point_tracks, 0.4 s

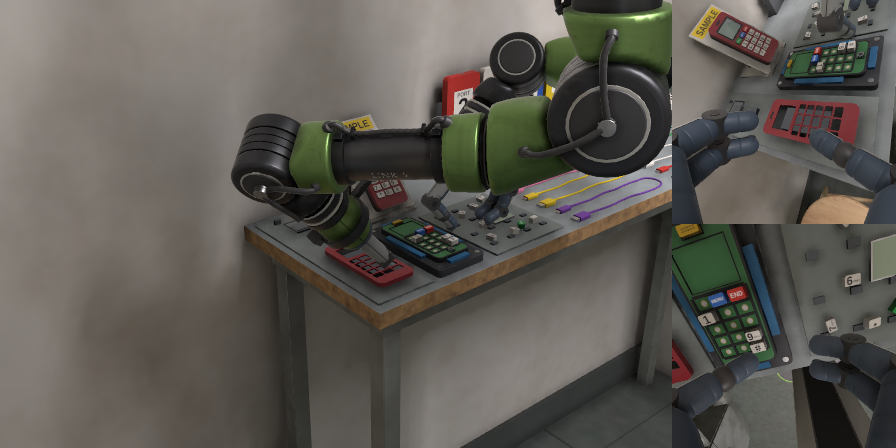R 190 2 1147, 3 90 43, 90 -21 39, 40, tips 0 -29 130, 12 28 131, -12 28 131. L 26 3 1052, 20 11 97, 69 68 -22, 40, tips 0 29 130, 12 -28 131, -12 -28 131. Base. Camera 534, -3 -90 -42
0: (470.9, 145.5, 1.096)
1: (449.7, 228.7, 1.136)
2: (484.3, 219.9, 1.159)
3: (0.000, -0.029, 0.130)
4: (0.012, 0.028, 0.131)
5: (-0.012, 0.028, 0.131)
10: (336.1, 214.8, 0.935)
11: (370.6, 241.2, 1.045)
12: (338.7, 209.9, 1.058)
13: (0.000, 0.029, 0.130)
14: (0.012, -0.028, 0.131)
15: (-0.012, -0.028, 0.131)
base: (0.000, 0.000, 0.000)

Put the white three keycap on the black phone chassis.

0: (469.8, 140.7, 1.107)
1: (454.1, 223.3, 1.146)
2: (480.1, 215.7, 1.167)
3: (0.000, -0.020, 0.130)
4: (0.012, 0.019, 0.131)
5: (-0.012, 0.020, 0.131)
10: (336.0, 214.9, 0.935)
11: (370.6, 241.3, 1.045)
12: (338.6, 210.1, 1.058)
13: (0.000, 0.030, 0.130)
